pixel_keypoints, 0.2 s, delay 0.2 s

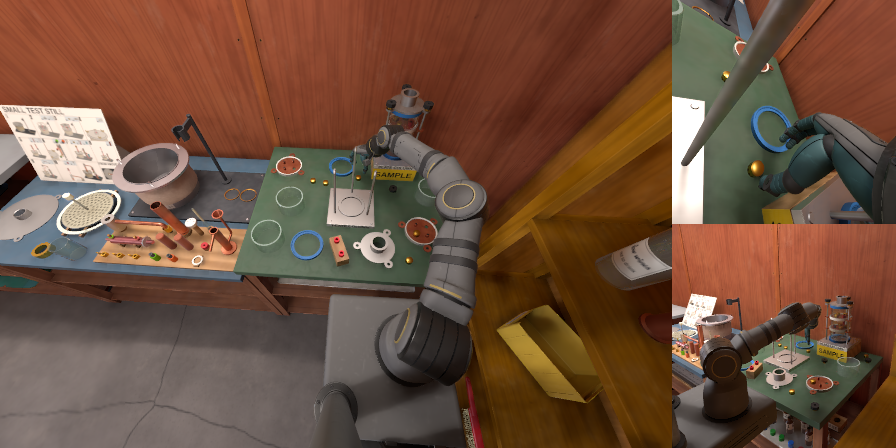R 88 -219 856, 0 54 84, -60 -67 43, 51, tips 12 8 104, 18 71 105, 3 72 105. Base. Camera 667, 0 -54 -84

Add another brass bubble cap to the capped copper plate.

R525383527527427527517415521t500506500i500495500m500495500 B500500500
